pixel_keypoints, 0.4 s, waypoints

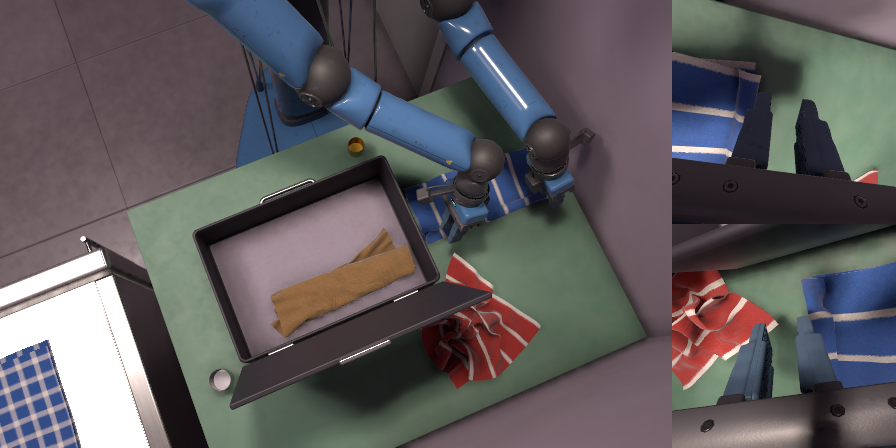R 237 14 1287, -9 56 82, -34 -79 50, 24. L 449 -61 1305, 33 40 86, 37 78 -50, 24. Base. Camera 1339, 0 -22 -97

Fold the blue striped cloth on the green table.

R625451487615516489606491489 L710413497719465497704440499 B500500500
